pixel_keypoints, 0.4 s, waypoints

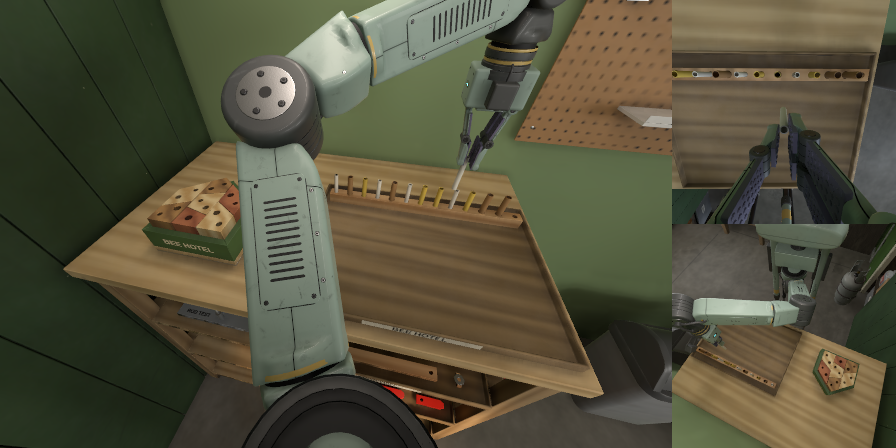R 249 -128 474, 1 71 71, 98 15 -17, 9. Base. Head 2 45. Camera 451, 0 -71 -70

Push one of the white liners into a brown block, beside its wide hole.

R563298486545402485558404487 B500500500
